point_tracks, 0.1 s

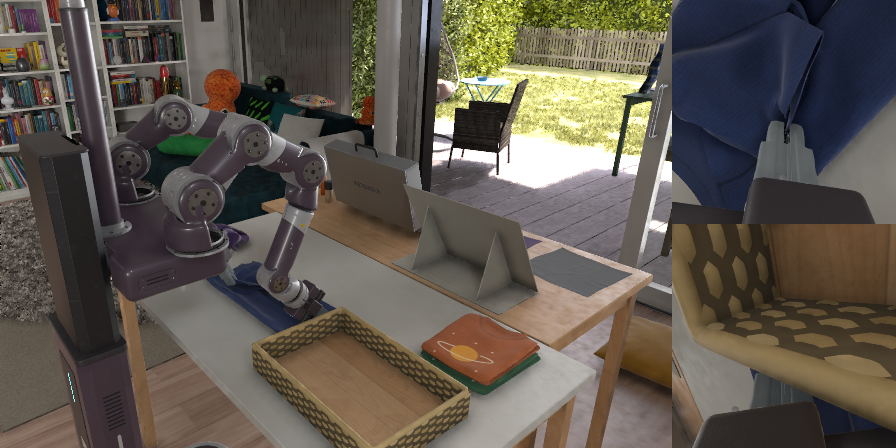R -26 248 1446, 55 54 64, -56 81 -19, 2. L -314 167 1628, 37 79 49, -32 60 -73, 2. Base. Camera 1602, 0 -93 -38
0: (298.0, 296.4, 1.370)
1: (327.4, 313.4, 1.449)
2: (322.7, 320.4, 1.444)
10: (210.1, 248.2, 1.569)
11: (227.7, 281.7, 1.620)
12: (231.2, 276.6, 1.637)
base: (0.000, 0.000, 0.000)

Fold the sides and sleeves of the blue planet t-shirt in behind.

0: (298.4, 296.0, 1.370)
1: (327.8, 312.9, 1.449)
2: (322.5, 320.7, 1.444)
10: (210.1, 248.2, 1.569)
11: (227.9, 281.4, 1.621)
12: (231.0, 276.9, 1.636)
